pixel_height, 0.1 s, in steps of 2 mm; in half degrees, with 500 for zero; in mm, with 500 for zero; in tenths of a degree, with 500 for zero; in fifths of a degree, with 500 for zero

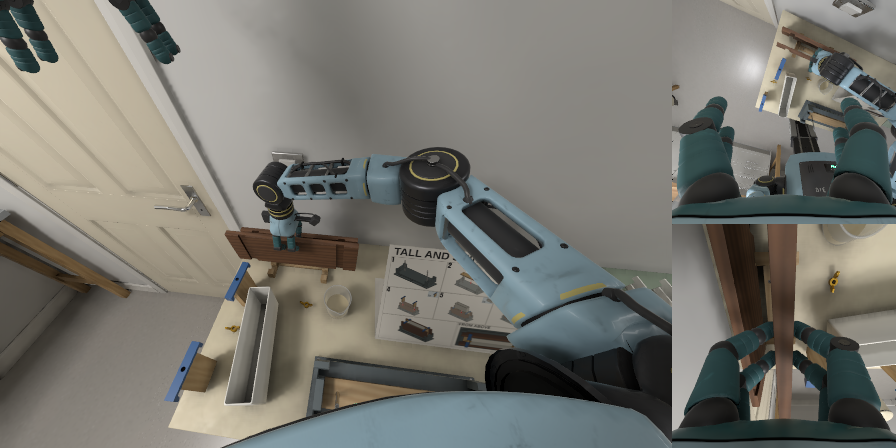R -128 527 366, 0 100 1, -12 1 -99, 9, tips 19 -13 130, 19 13 131, -19 13 130, -19 -13 131. L -266 70 315, 0 100 0, 97 0 23, 112, tips 19 66 131, 19 -66 131, -19 -66 131, -19 66 131. Base. Head -13 50. Camera 1572, 0 77 64, 100 0 0

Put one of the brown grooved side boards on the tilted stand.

R285226559500500500491t500521489i500467479m500469480r500532480 L100048751 B500500500 E500500
